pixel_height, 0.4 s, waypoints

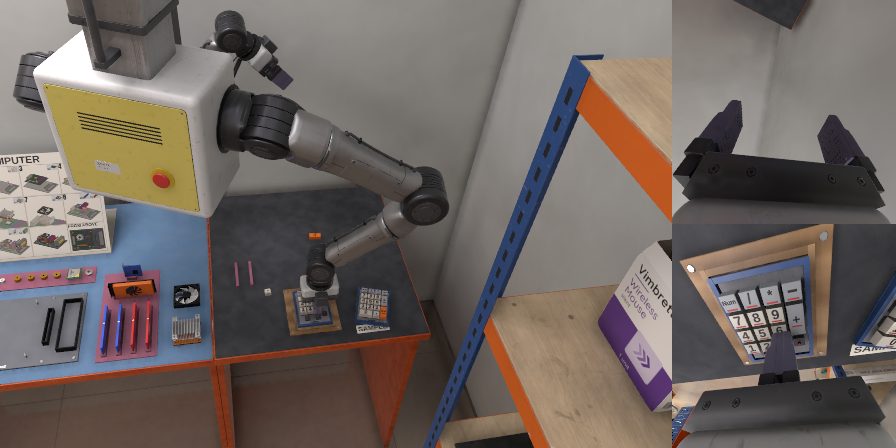R 34 1254 966, 0 100 1, 98 0 18, 0. L -100 782 1352, 61 74 28, -43 1 90, 94. Base. Camera 1298, 5 70 71, 100 -7 0

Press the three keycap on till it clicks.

R317290058499525500525 L276071517 B500500500
